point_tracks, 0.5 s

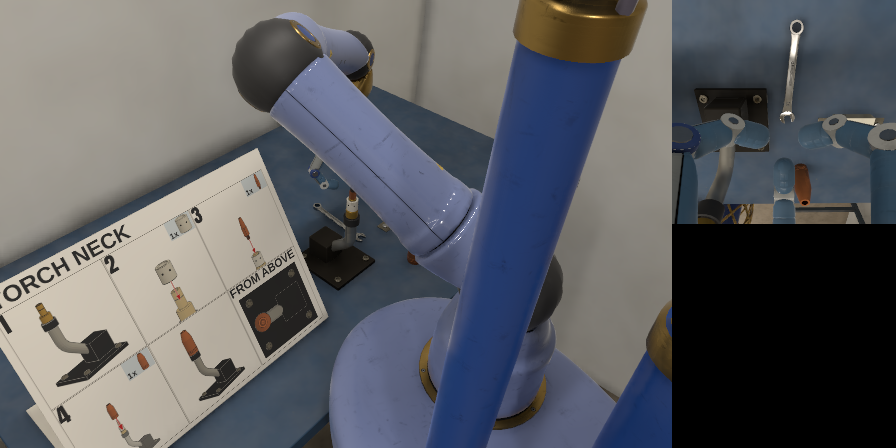R 18 -70 1096, -1 75 66, 95 -19 24, 26, tips 0 -21 133, 18 11 133, -18 11 133. Base. Camera 1619, 2 -76 -65
0: (346.7, 127.6, 1.018)
1: (332.7, 186.7, 1.091)
2: (357.0, 182.3, 1.102)
3: (0.000, -0.021, 0.133)
4: (0.018, 0.011, 0.133)
5: (-0.018, 0.011, 0.133)
base: (0.000, 0.000, 0.000)

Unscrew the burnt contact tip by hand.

0: (359.2, 99.0, 0.890)
1: (343.2, 163.3, 0.974)
2: (371.3, 168.7, 0.962)
4: (0.019, 0.010, 0.133)
